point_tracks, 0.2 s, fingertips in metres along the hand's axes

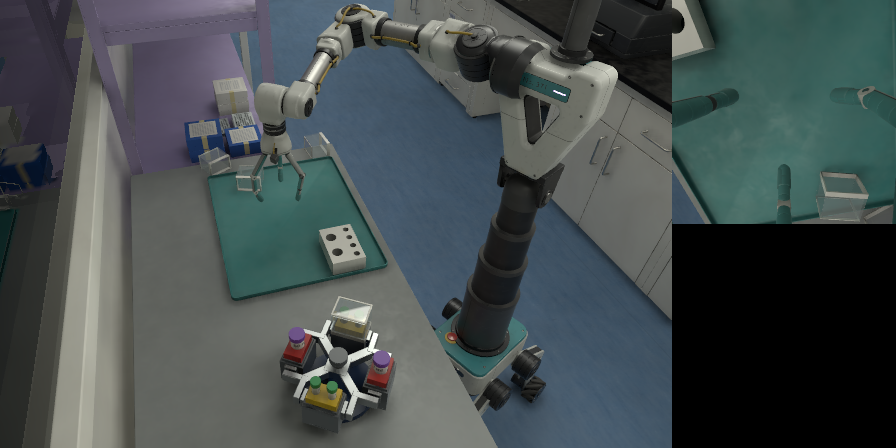R -161 -94 1486, 0 74 67, -89 -31 34, 105, tips 0 -58 199, 51 30 199, -51 29 199. Base. Camera 1054, 1 -75 -66
0: (276.1, 155.8, 1.405)
1: (297.7, 196.7, 1.465)
2: (260.9, 184.1, 1.507)
3 thumb: (0.000, -0.058, 0.199)
4 index: (0.051, 0.030, 0.199)
5 middle: (-0.051, 0.029, 0.199)
base: (0.000, 0.000, 0.000)

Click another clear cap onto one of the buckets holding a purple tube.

0: (268.4, 146.4, 1.458)
1: (289.5, 186.5, 1.517)
2: (254.5, 173.9, 1.561)
3 thumb: (0.000, -0.059, 0.199)
4 index: (0.052, 0.030, 0.199)
5 middle: (-0.051, 0.030, 0.199)
